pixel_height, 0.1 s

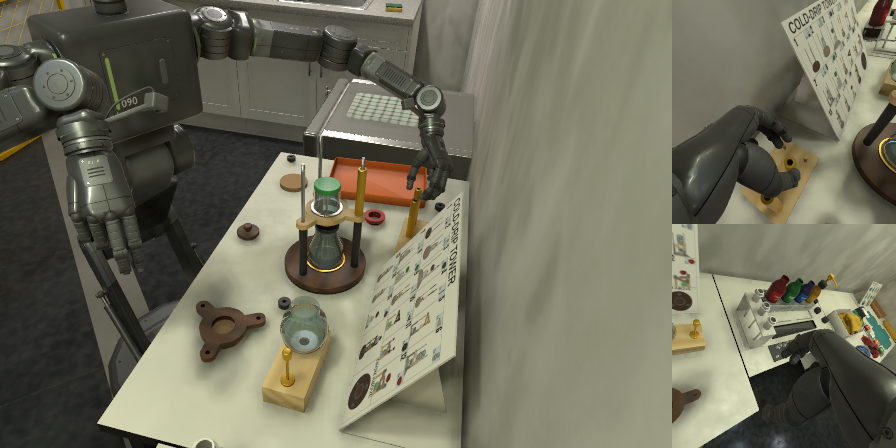R -279 461 534, 0 100 0, 45 0 -89, 69, tips 16 5 124, 21 90 125, 4 89 125, -10 40 66, -21 39 60. L 228 650 993, -41 87 -29, -58 0 81, 36, tips 15 -21 124, 24 -73 125, 6 -72 126, -10 -40 66, -21 -39 60. Base. Camera 803, 3 61 79, 100 -4 0

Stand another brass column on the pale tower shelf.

R128245342500500500499t500500500m500499501r500500500l500500500 L416194139500500500499t500500500i500500500m500500500r500500500l499500500 B500500500
